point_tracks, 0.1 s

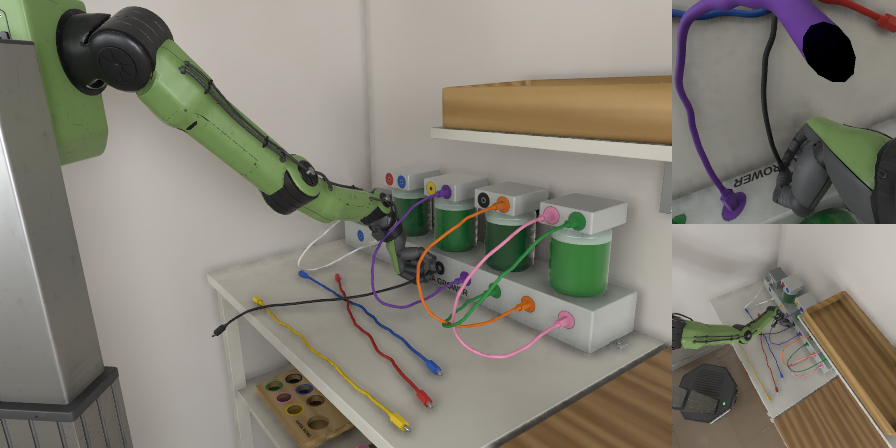R 235 117 1203, 93 36 -9, -22 73 64, 4, tips 17 32 108, 19 55 110, 7 46 62, -11 44 55. Base. Camera 508, -6 -96 -28
0: (386.5, 253.7, 1.214)
1: (435.4, 269.0, 1.196)
2: (432.0, 275.6, 1.211)
3: (0.017, 0.032, 0.108)
4: (0.019, 0.055, 0.110)
5: (0.007, 0.046, 0.062)
6: (-0.011, 0.044, 0.055)
base: (0.000, 0.000, 0.000)

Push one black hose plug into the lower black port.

0: (387.0, 253.6, 1.215)
1: (435.6, 269.5, 1.198)
2: (432.6, 275.1, 1.211)
3: (0.019, 0.053, 0.095)
4: (0.025, 0.031, 0.089)
